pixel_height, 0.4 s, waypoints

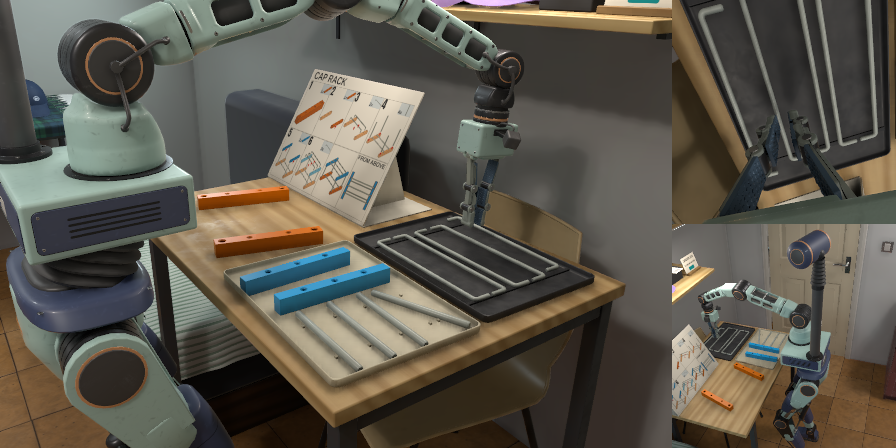R 270 429 1109, -9 99 -5, -85 -11 -52, 16. Base. Camera 498, 0 37 93, 100 0 0

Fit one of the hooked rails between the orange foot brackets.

R473233028500500500500 B500500500
